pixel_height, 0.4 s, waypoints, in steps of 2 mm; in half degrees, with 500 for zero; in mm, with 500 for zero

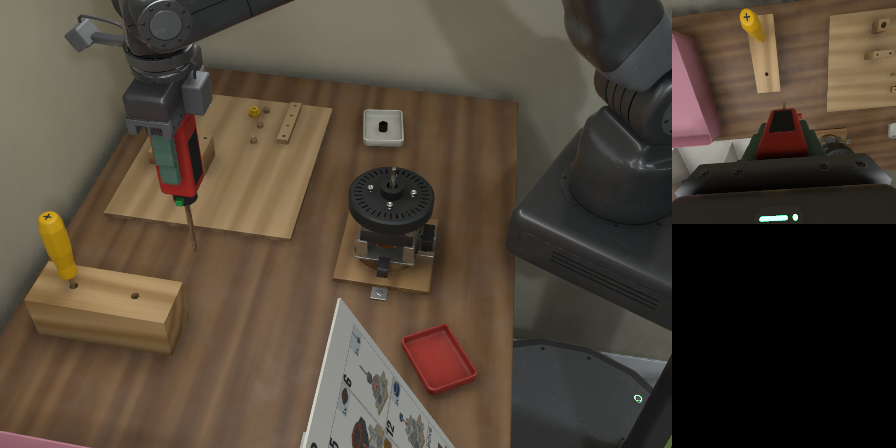R -175 556 669, 0 100 0, 19 0 98, 42. Camera 1633, 1 70 71, 100 -1 0

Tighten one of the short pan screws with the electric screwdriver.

R300118548500500499491
